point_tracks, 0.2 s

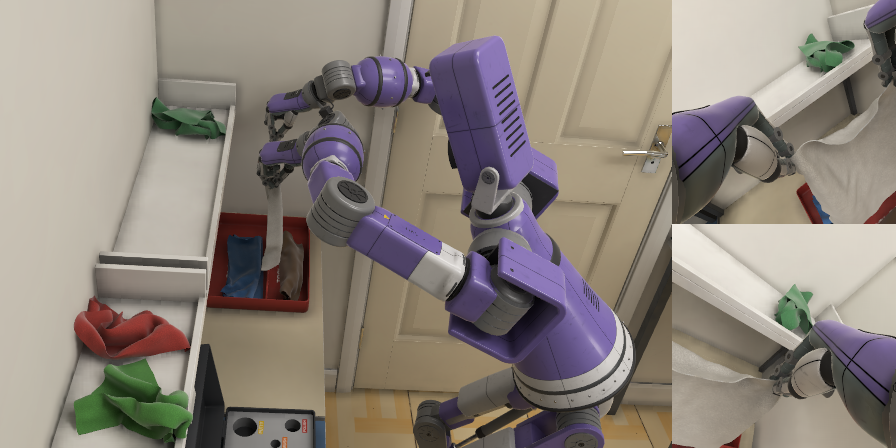R -143 -209 1887, -24 70 67, -95 -32 0, 0, tips 16 43 125, 25 51 126, 5 45 125, -10 43 55. L -139 -96 1735, -23 67 71, 95 32 1, 0, tips 15 -39 125, 25 -47 125, 3 -45 125, -10 -43 56. Base. Camera 1305, 9 -80 -59
0: (285.1, 94.8, 1.806)
1: (279.1, 136.9, 1.887)
2: (271.1, 134.2, 1.887)
3: (0.016, 0.043, 0.125)
4: (0.025, 0.051, 0.126)
5: (0.005, 0.045, 0.125)
6: (-0.010, 0.043, 0.055)
10: (281.8, 138.7, 1.650)
11: (275.9, 180.9, 1.735)
12: (267.3, 178.0, 1.734)
13: (0.015, -0.039, 0.125)
14: (0.025, -0.047, 0.125)
15: (0.003, -0.045, 0.125)
16: (-0.010, -0.043, 0.056)
base: (0.000, 0.000, 0.000)

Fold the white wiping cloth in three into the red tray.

3: (0.017, 0.063, 0.117)
4: (0.021, 0.040, 0.122)
5: (0.005, 0.038, 0.120)
6: (-0.010, 0.042, 0.056)
13: (0.017, -0.059, 0.117)
14: (0.021, -0.040, 0.121)
15: (0.005, -0.039, 0.121)
16: (-0.010, -0.042, 0.056)
